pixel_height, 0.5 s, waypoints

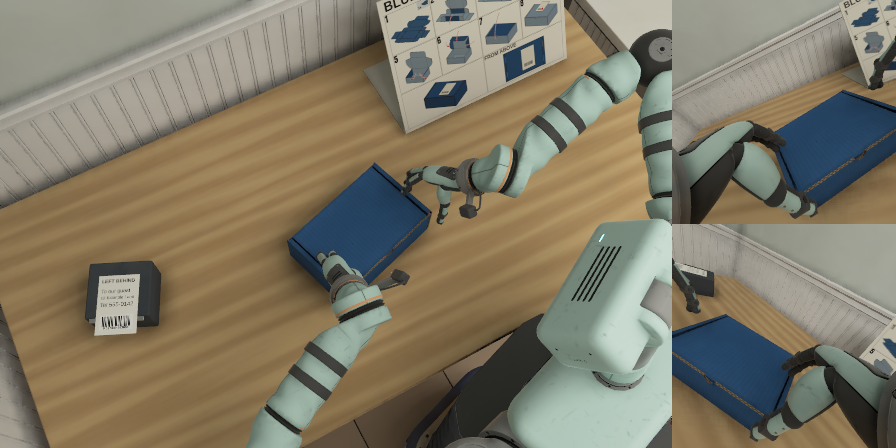R 142 1185 566, -25 94 -24, -70 0 71, 73, tips 13 -4 105, 18 82 106, 3 82 105. L 3 1185 430, 24 94 24, 70 0 -71, 73, tips 13 4 104, 17 -82 106, 3 -83 105. Base. Camera 1323, -2 91 41, 100 2 0

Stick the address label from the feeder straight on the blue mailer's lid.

R423202138500500500500t500500500i500500500m500499500 L347273139500500500499t500499500i500500500m500500500 B500500500
